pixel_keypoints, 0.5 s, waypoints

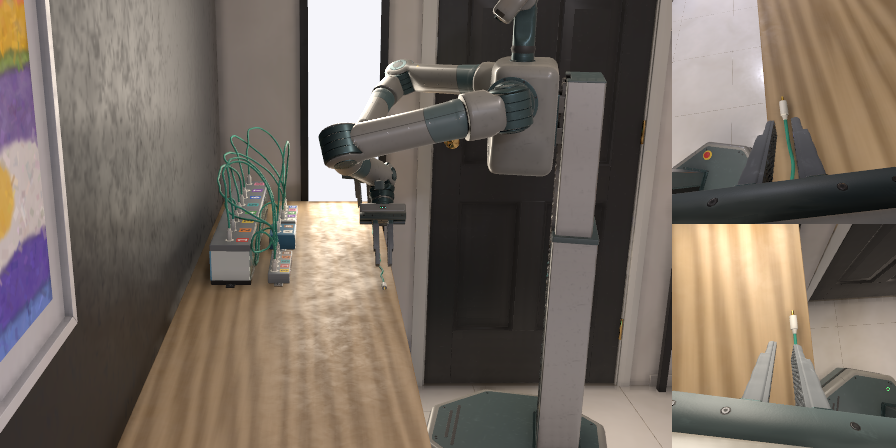R 96 -68 2799, 8 75 66, 98 7 -19, 22. L 131 103 2320, 0 93 -37, -100 0 0, 22. Base. Camera 827, 1 -96 -29

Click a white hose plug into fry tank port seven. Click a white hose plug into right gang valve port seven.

R539447497530479502542479506 L545494500 B500500500
